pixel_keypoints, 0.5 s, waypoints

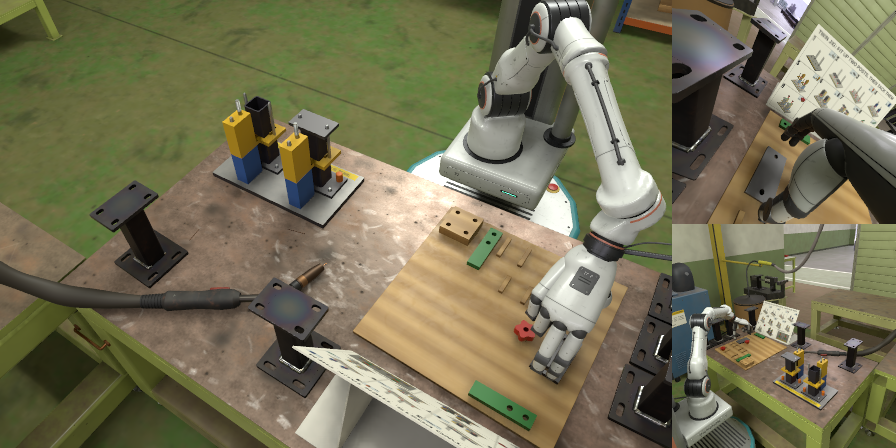R 423 219 991, 4 66 75, -64 59 -48, 118, tips 21 -3 177, 34 136 178, 9 136 178, -14 57 94, -30 55 84. Base. Camera 981, -5 -65 -76

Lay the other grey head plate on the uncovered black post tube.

R738640532734653527703725532t500500500i500500500m500500500r500500500l500500500 B500500500
